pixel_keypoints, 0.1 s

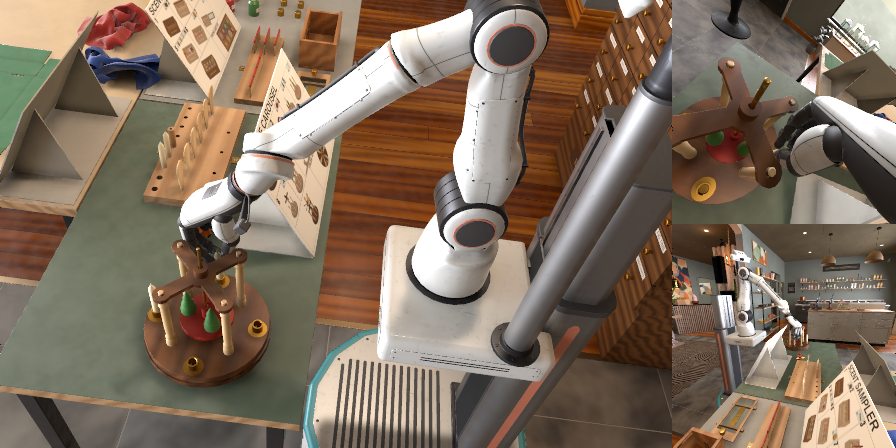R -230 65 1182, 6 70 72, -97 -14 21, 1, tips 23 57 176, 32 80 175, 6 79 173, -14 57 94, -30 56 85. Base. Camera 1059, 9 -67 -74

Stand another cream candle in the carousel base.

R370488505387552505380551504t499509497i499496499m500496498r500500500l500500499 B500500500
